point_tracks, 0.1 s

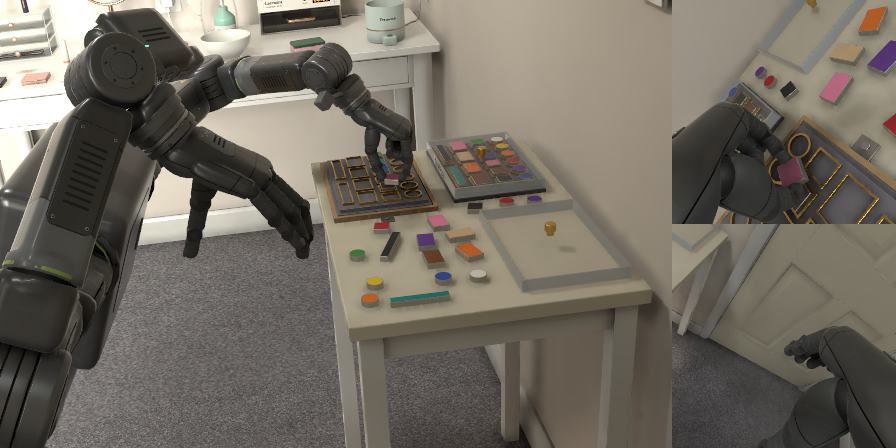R -95 20 940, 8 90 44, 100 -8 -1, 96, tips 15 -12 123, 21 106 124, 4 106 125, -13 107 122, -28 104 102. L 102 -90 1602, 11 90 43, -96 -1 27, 11, tips 15 -28 125, 15 -65 125, 7 -45 63, -10 -43 56, -22 -42 51. Base. Camera 684, -8 -90 -44
0: (230.2, 135.2, 0.888)
1: (190.5, 246.3, 0.941)
2: (299.8, 237.3, 0.939)
3: (0.015, -0.012, 0.123)
4: (0.021, 0.106, 0.124)
5: (0.004, 0.106, 0.125)
6: (-0.013, 0.107, 0.122)
7: (-0.028, 0.104, 0.102)
10: (386.1, 109.7, 1.551)
11: (383.1, 173.2, 1.607)
12: (400.2, 173.2, 1.598)
13: (0.015, -0.028, 0.125)
14: (0.015, -0.065, 0.125)
15: (0.007, -0.045, 0.063)
16: (-0.010, -0.043, 0.056)
17: (-0.022, -0.042, 0.051)
base: (0.000, 0.000, 0.000)

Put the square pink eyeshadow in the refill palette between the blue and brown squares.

0: (230.0, 135.2, 0.887)
1: (190.4, 246.4, 0.941)
2: (299.8, 237.3, 0.939)
10: (382.1, 106.1, 1.570)
11: (382.1, 169.3, 1.623)
12: (393.1, 168.4, 1.621)
13: (0.016, -0.038, 0.122)
14: (0.016, -0.055, 0.123)
17: (-0.021, -0.041, 0.052)
